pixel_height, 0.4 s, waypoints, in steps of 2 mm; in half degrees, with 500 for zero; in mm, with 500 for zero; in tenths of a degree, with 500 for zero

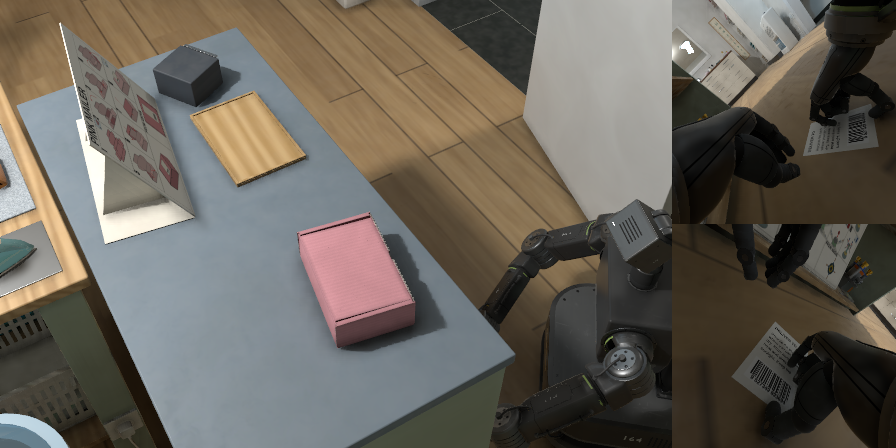R 228 2088 1318, -6 100 1, -95 -6 30, 29, tips 13 10 92, 13 68 92, 5 37 63, -8 34 55, -18 33 50. L 157 2026 1243, -9 95 30, 28 31 -91, 9, tips 13 -28 105, 18 -50 105, 3 -49 106, -10 -50 102, -23 -52 92. Base. Camera 2089, -4 75 66, 100 5 0

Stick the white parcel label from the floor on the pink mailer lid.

R441351003500500501497t499502498i500500500m500500500r500500500l500500500 L421363032500500500501t500501500i500500500m500500499r500500500l500499500 B500500500
